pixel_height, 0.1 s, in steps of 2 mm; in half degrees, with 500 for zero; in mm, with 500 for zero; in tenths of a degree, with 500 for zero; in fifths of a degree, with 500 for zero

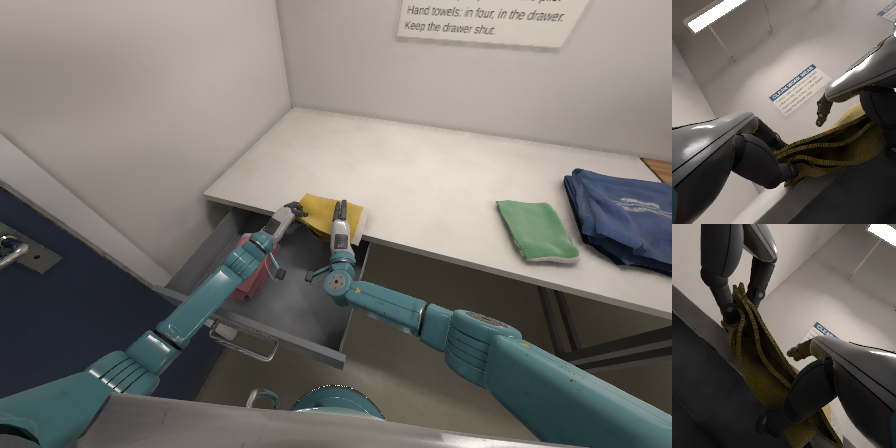R 11 537 441, 5 61 79, 4 -79 61, 96, tips 15 0 125, 22 116 120, 4 123 122. L -101 499 450, 43 57 70, -30 82 -48, 5, tips 14 -35 124, 22 -54 127, 2 -55 127. Base. Head 5 50. Camera 1350, 0 77 64, 100 0 0

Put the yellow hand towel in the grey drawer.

R338225409t500500499i500503498m500500500 L301215425500500500496t506462481i497529485m503516491 B500500500
